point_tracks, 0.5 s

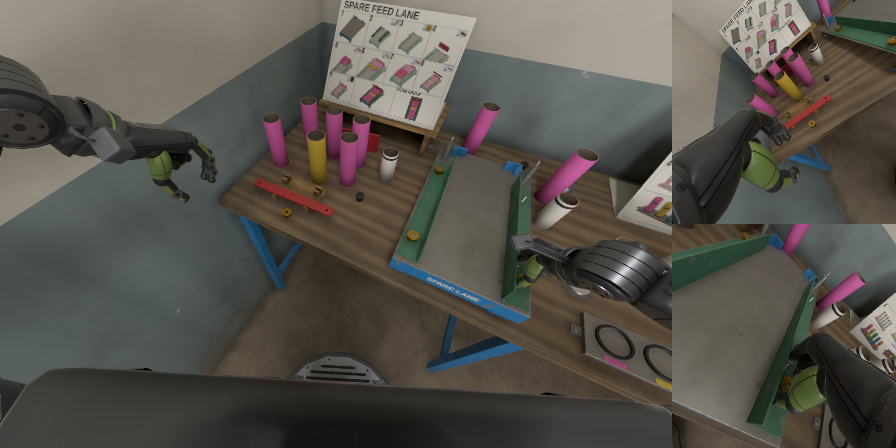R 398 110 546, -4 64 77, 46 -67 58, 19, tips 14 22 125, 15 70 125, 6 43 74, -10 40 66, -21 39 60. L -251 -70 442, 0 58 81, -46 72 -52, 40, tips 15 -19 124, 24 -74 125, 6 -74 125, -10 -40 66, -21 -39 59. Base. Head 3 55. Camera 611, 0 -57 -82
0: (555.6, 241.4, 0.453)
1: (515.6, 280.2, 0.534)
2: (516.2, 266.1, 0.557)
3: (0.014, 0.022, 0.125)
4: (0.015, 0.070, 0.125)
5: (0.006, 0.043, 0.074)
6: (-0.010, 0.040, 0.066)
7: (-0.021, 0.039, 0.060)
10: (155.0, 122.3, 0.345)
11: (181.1, 194.9, 0.427)
12: (206.8, 173.3, 0.458)
13: (0.015, -0.019, 0.124)
14: (0.024, -0.074, 0.125)
15: (0.006, -0.074, 0.125)
16: (-0.010, -0.040, 0.066)
17: (-0.021, -0.039, 0.059)
base: (0.000, 0.000, 0.000)
head: (0.051, 0.958)

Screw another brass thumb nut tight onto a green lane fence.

0: (573.8, 243.5, 0.432)
1: (529.2, 283.0, 0.514)
2: (529.2, 269.1, 0.535)
3: (0.015, 0.024, 0.124)
7: (-0.022, 0.039, 0.059)
10: (154.1, 122.6, 0.343)
11: (180.7, 195.3, 0.425)
12: (206.5, 173.6, 0.456)
13: (0.015, -0.018, 0.124)
